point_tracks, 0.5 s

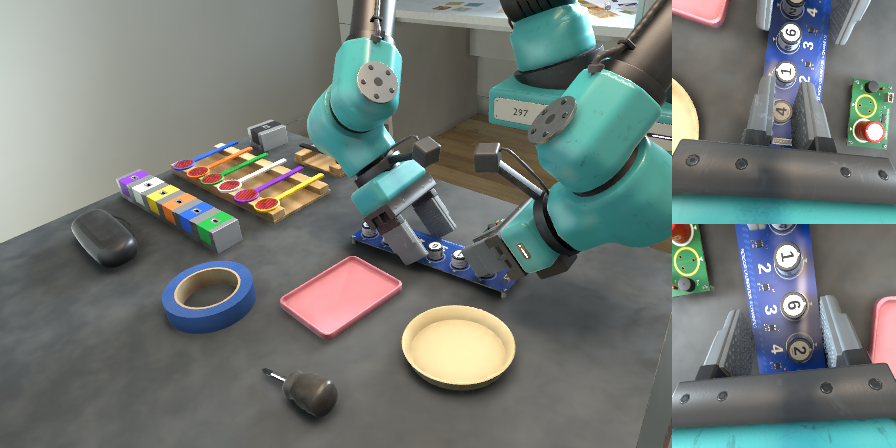R 118 20 723, 57 82 2, -64 46 -62, 59. L 175 35 658, -51 34 79, 64 -46 62, 18. Camera 433, -11 -84 -52
0: (373.1, 162.3, 0.721)
1: (441.7, 224.2, 0.747)
2: (409.0, 253.1, 0.699)
10: (568.7, 216.8, 0.564)
11: (490.8, 244.8, 0.670)
12: (475.4, 260.8, 0.647)

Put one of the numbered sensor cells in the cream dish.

0: (374.0, 168.3, 0.725)
1: (440.1, 231.5, 0.749)
2: (412.0, 256.8, 0.707)
10: (568.7, 194.3, 0.541)
11: (484.3, 230.2, 0.643)
12: (472.9, 242.7, 0.624)
